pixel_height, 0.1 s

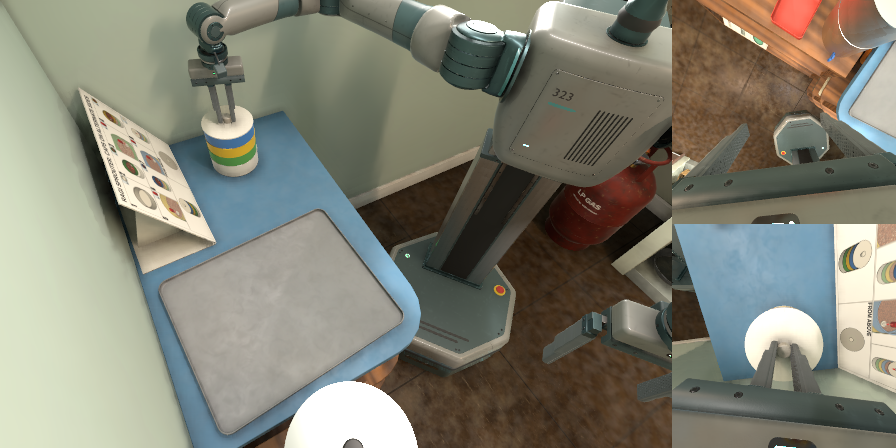R -261 727 868, 0 100 0, -97 0 -24, 24. L 431 583 156, 0 100 0, -92 0 38, 128. Base. Camera 902, 5 81 58, 100 -6 0

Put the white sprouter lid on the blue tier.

R225116175500500500515 L596371319500500500500 B500500500
